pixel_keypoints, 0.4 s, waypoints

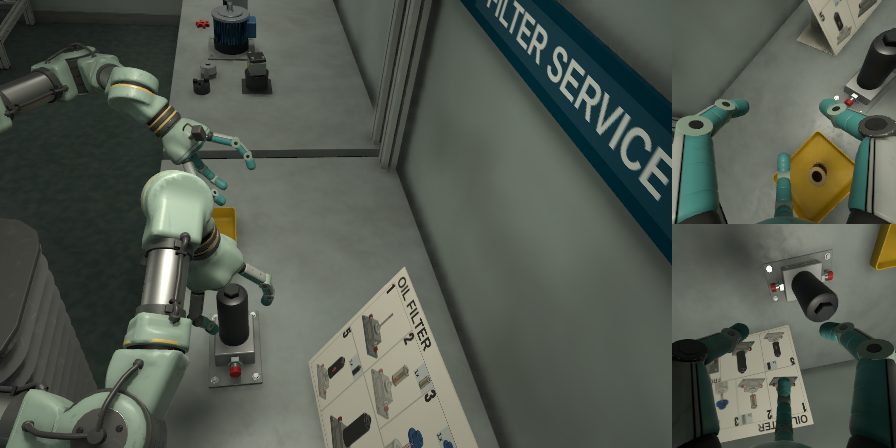R -165 123 855, 15 63 76, 51 -71 49, 89, tips 0 -52 146, 46 26 146, -46 26 147. L -209 -83 1052, 66 65 38, -23 65 -72, 89, tips 0 53 147, 45 -26 147, -45 -27 147. Base. Camera 931, 10 -72 -68

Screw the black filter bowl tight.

R339662381392755396408635393t500500500i501500500m500500500 L347371500382463498404411502t500499500i500500500m500500501
